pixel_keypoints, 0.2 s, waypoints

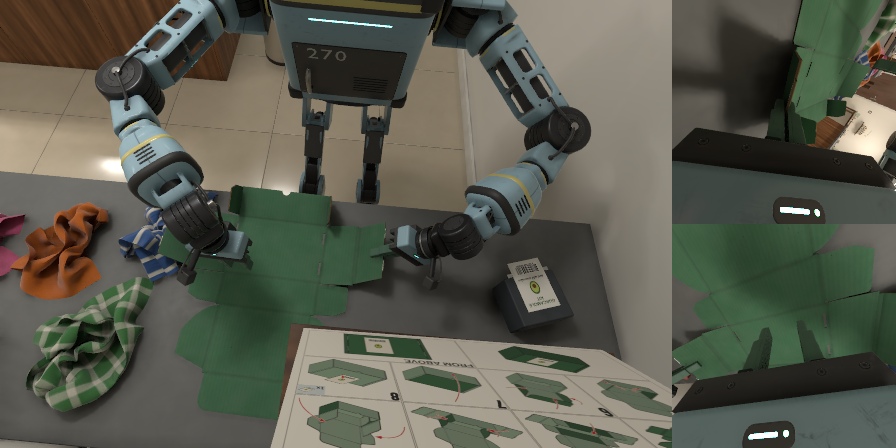R -211 85 835, 17 46 87, -97 -10 24, 36. L 96 70 900, -74 21 64, -66 -41 -63, 2. Base. Camera 896, 3 -44 -90

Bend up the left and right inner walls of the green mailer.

R378521500414558500391554500 L591525480547541495551544489 B500500500
